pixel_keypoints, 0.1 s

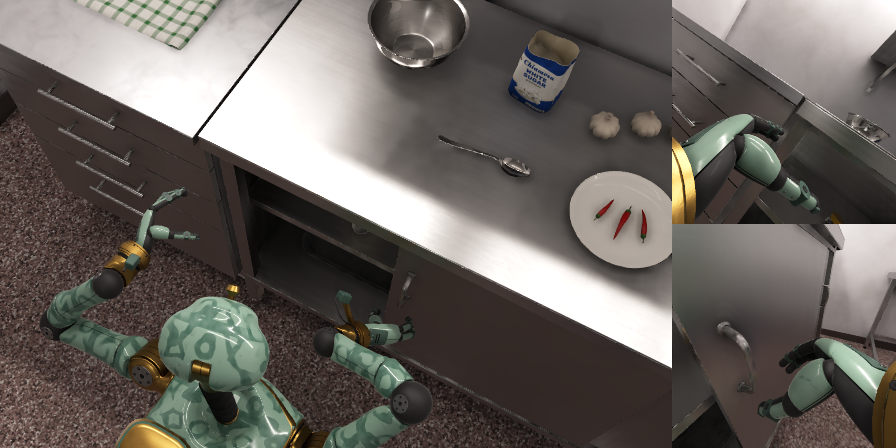R 117 195 1568, 22 -26 94, 94 30 -14, 52, tips 12 7 105, 18 71 106, 3 72 105. L -288 -19 1468, 94 -23 26, 32 88 -36, 81, tips 13 10 103, 18 -89 104, 3 -89 105. Camera 2114, 2 -46 -89

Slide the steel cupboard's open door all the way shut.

R554656512546615510576628512t500503500i500496500m500495500 L291505500359518500346451500
